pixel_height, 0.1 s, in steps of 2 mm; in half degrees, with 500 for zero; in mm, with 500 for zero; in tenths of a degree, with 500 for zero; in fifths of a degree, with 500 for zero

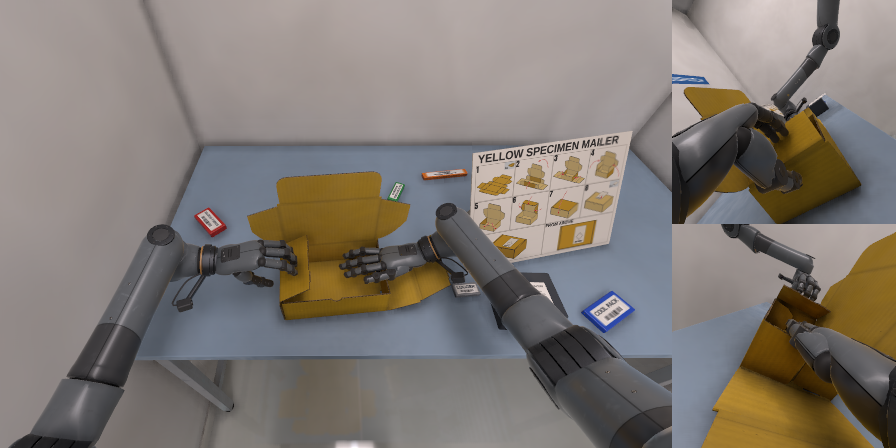R 108 704 396, -37 91 -18, -93 -36 7, 27, tips 53 105 74, 33 143 96, 6 153 102, -22 147 91. L -124 614 370, 63 77 10, -76 64 -12, 59, tips 17 -9 124, 27 -84 124, 6 -85 124, -16 -84 121. Base. Head 0 50. Camera 1493, 0 76 64, 100 0 0

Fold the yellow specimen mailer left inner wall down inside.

R379287390499500500499t498500500i500500500m500500500r500499503 L279273438499500501499t501500500i500501500m500500500r500500500 B500500500
